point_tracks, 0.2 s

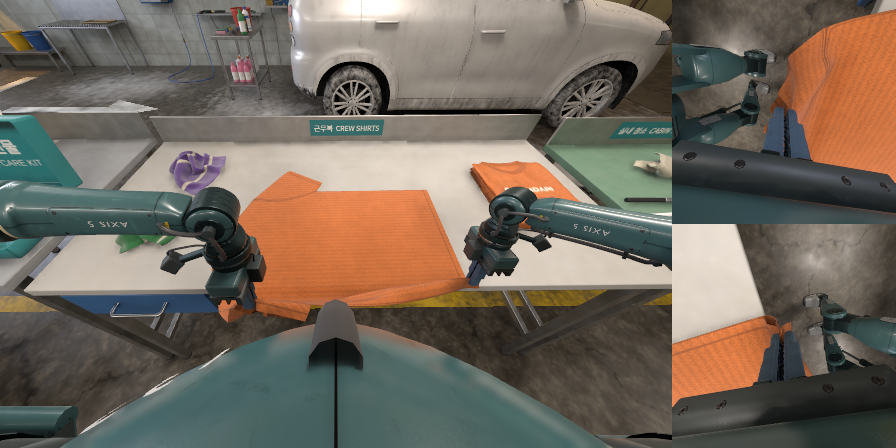R 332 133 565, -1 80 60, 1 60 -80, 4. L -168 149 455, 0 78 63, 0 -63 78, 3. Base. Head 0 48. Camera 1391, 0 -67 -74
0: (492.5, 240.3, 0.493)
1: (469.9, 274.1, 0.574)
2: (474.5, 281.7, 0.556)
10: (231.5, 257.4, 0.379)
11: (250.4, 294.3, 0.464)
12: (247.0, 304.9, 0.446)
base: (0.000, 0.000, 0.000)
head: (0.000, 0.837)

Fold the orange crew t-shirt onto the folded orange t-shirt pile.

0: (490.7, 235.8, 0.499)
1: (469.6, 271.8, 0.575)
2: (473.7, 278.1, 0.559)
10: (234.2, 241.4, 0.389)
11: (251.5, 282.9, 0.470)
12: (248.6, 291.2, 0.454)
head: (-0.003, 0.836)
